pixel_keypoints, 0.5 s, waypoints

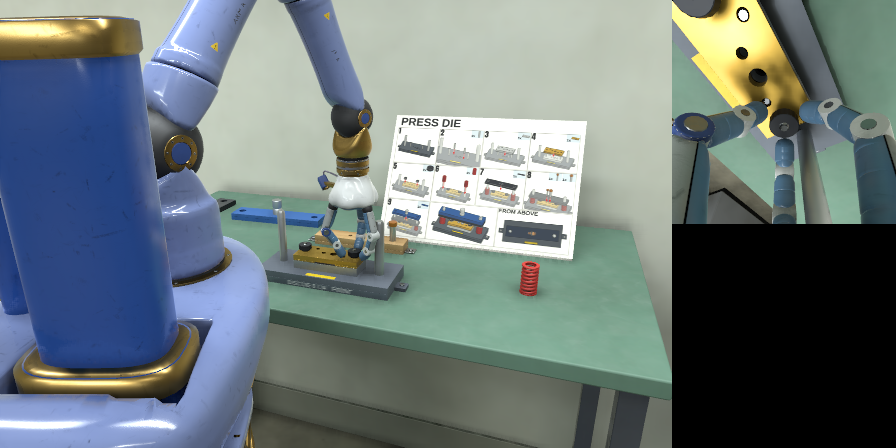R 35 48 1039, 3 94 33, 99 -8 14, 33, tips 0 -24 147, 21 11 146, -21 13 147. Base. Camera 469, -3 -94 -34

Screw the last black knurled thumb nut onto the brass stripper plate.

R516446501507536501529534500t500506500i496498500m504497500 B500500500
